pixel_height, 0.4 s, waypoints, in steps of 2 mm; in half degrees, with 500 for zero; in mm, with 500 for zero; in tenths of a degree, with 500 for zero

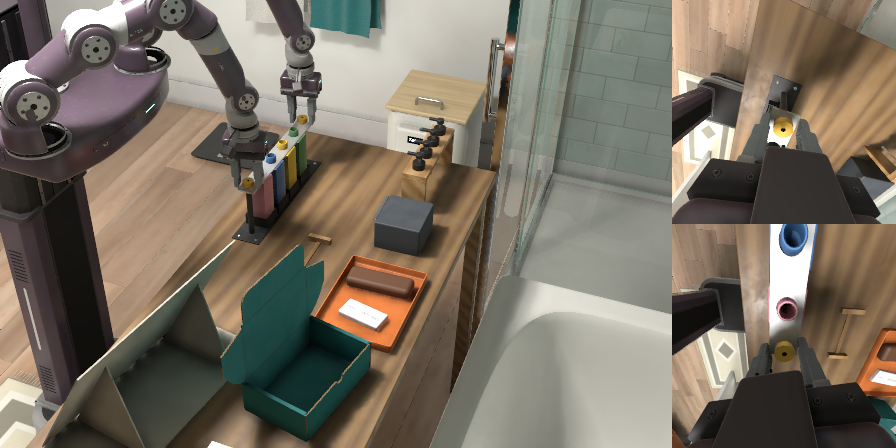R -207 1172 1715, 1 100 0, 99 -1 -14, 39. L -91 1172 2000, 1 100 0, 97 -1 -23, 39. Base. Camera 2145, 0 60 80, 100 0 0

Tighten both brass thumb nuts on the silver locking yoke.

R247180486499388500500 L301117486499388501500 B500500500
